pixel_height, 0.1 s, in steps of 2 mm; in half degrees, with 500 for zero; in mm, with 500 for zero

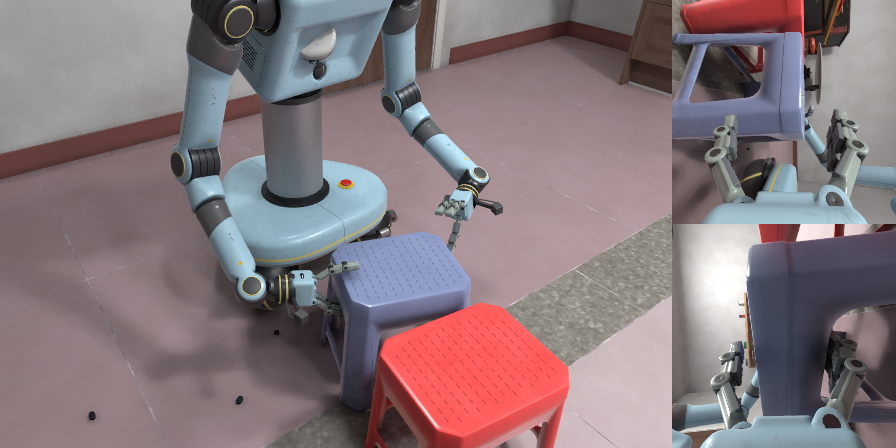R 43 807 936, 99 9 15, -8 100 -5, 95. L 272 795 1118, -46 17 -87, -21 -98 -8, 104. Camera 1074, 0 56 83, 100 0 0

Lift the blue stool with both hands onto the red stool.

R355286133500502500499 L447244138501510499500
